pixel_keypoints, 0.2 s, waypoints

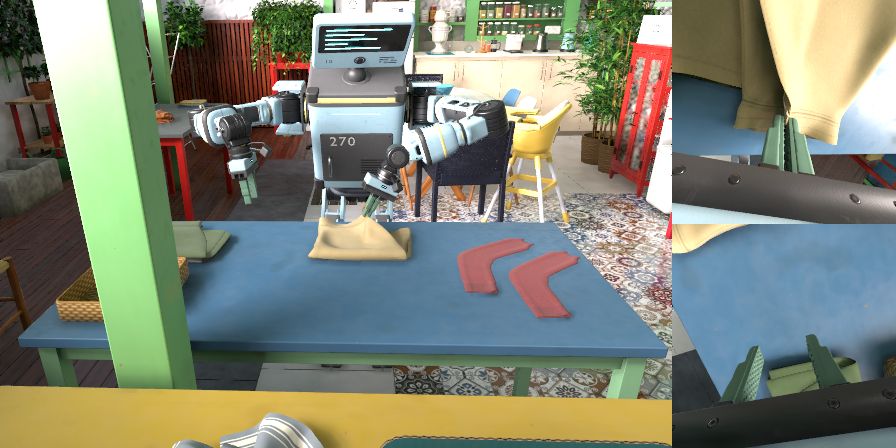R -250 -81 1506, 16 92 35, -14 37 -92, 49. L 99 -34 1644, -44 85 28, -89 -36 -28, 4. Base. Camera 663, -2 -92 -38

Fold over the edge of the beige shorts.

R406399500 L550440505527484507535490507 B500500500
